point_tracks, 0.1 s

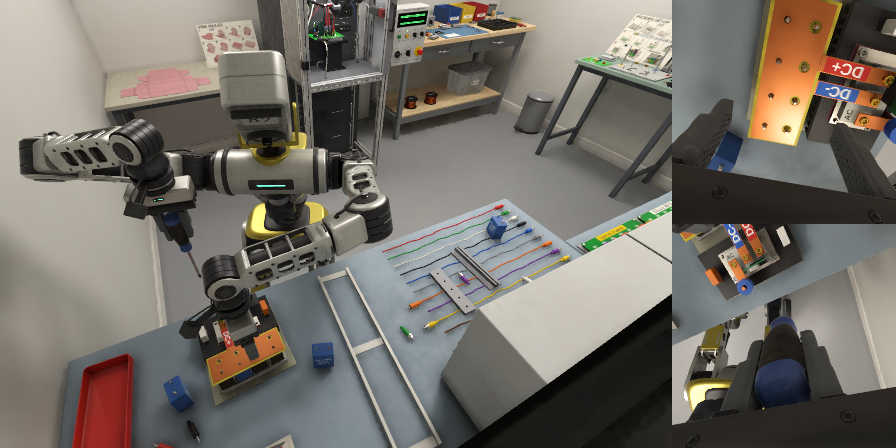R -328 17 674, 0 73 69, -97 17 -19, 29. L -193 240 693, 0 72 70, -48 -61 63, 84. Base. Camera 807, 0 -72 -69
0: (156.6, 184.9, 0.592)
1: (190.6, 229.3, 0.679)
2: (165.8, 233.5, 0.670)
10: (233.0, 304.5, 0.609)
11: (238.4, 315.5, 0.726)
12: (253.1, 355.6, 0.661)
base: (0.000, 0.000, 0.000)

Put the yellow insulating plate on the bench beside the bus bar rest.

0: (154.7, 189.3, 0.612)
1: (180.7, 233.2, 0.696)
2: (171.0, 233.9, 0.694)
10: (226.4, 308.3, 0.609)
11: (232.4, 318.8, 0.726)
12: (246.9, 360.3, 0.658)
